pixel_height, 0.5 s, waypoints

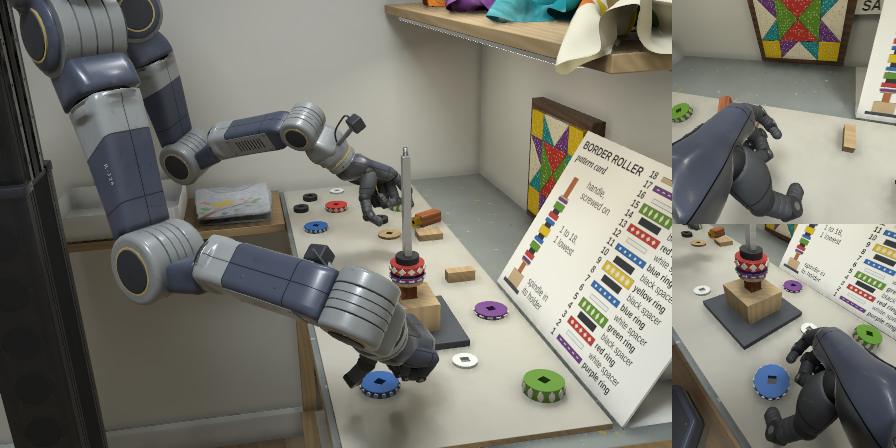R 30 494 763, -29 88 38, 80 0 60, 39, tips 15 10 115, 15 84 116, 6 44 74, -10 41 66, -21 39 59. L 83 439 1179, 30 88 -37, -74 -3 -67, 39, tips 15 -10 115, 15 -84 116, 7 -44 74, -10 -40 66, -22 -40 59. Base. Camera 544, -2 35 94, 100 5 0

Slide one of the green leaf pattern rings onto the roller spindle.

R378369051500500500501t500501501i500499500m500500500r500500500l500500499 L391198076502462499499t500501500m500500500r500500500l500500500 B500500500
